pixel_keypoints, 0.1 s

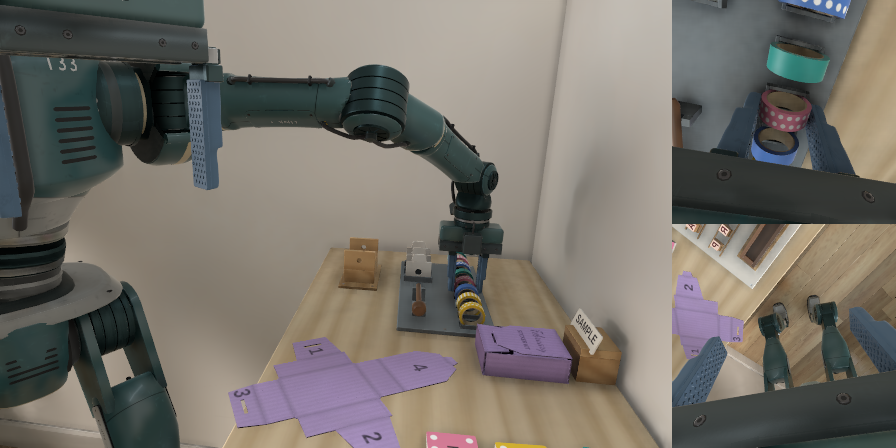R -137 -27 295, -2 96 27, -72 18 -67, 110. L 248 117 897, -2 96 27, 99 6 -15, 41. Base. Camera 1186, 2 -96 -27

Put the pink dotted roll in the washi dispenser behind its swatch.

L633494498642585498613582497 B500500500
